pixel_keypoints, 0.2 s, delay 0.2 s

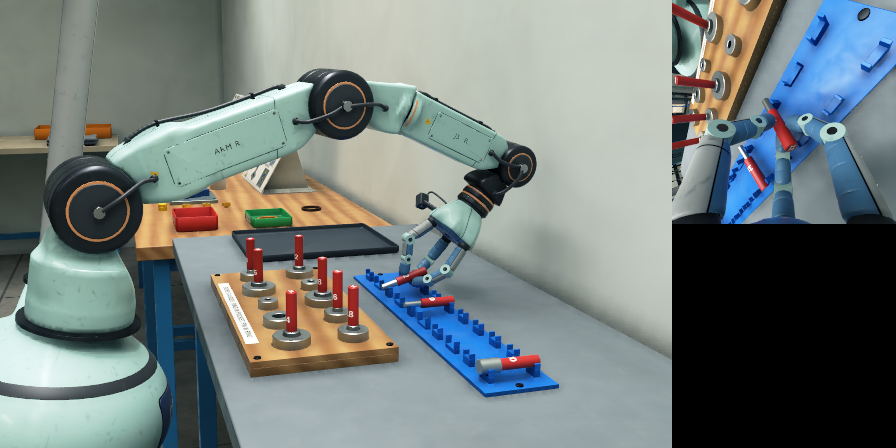R 133 88 1309, -64 77 -4, 72 61 33, 13, tips 0 -20 145, 10 5 145, -11 5 146. Base. Camera 380, 0 -98 -20

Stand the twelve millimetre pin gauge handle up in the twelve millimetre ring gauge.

R608453490563536494572544491t500506498i492497496m509496495 B500500500
